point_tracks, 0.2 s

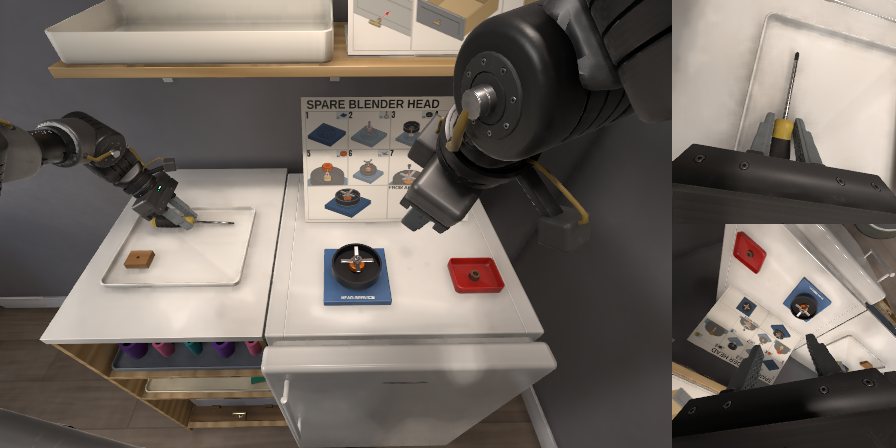R 109 -29 367, -1 23 97, -62 76 -19, 60. L -370 -10 791, 50 59 63, 1 72 -69, 26. Base. Head 12 46. Camera 589, 0 -69 -73
0: (474.1, 150.9, 0.250)
1: (447.6, 172.9, 0.374)
2: (408.7, 223.7, 0.359)
10: (146.1, 187.4, 0.716)
11: (185.1, 225.8, 0.775)
12: (190.9, 212.6, 0.807)
base: (0.000, 0.000, 0.000)
head: (0.208, 0.811)

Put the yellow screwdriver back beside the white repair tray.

0: (474.6, 151.1, 0.250)
1: (447.9, 172.9, 0.375)
2: (409.0, 223.7, 0.359)
10: (146.0, 187.4, 0.716)
11: (186.7, 221.9, 0.785)
12: (189.1, 216.2, 0.798)
head: (0.206, 0.811)
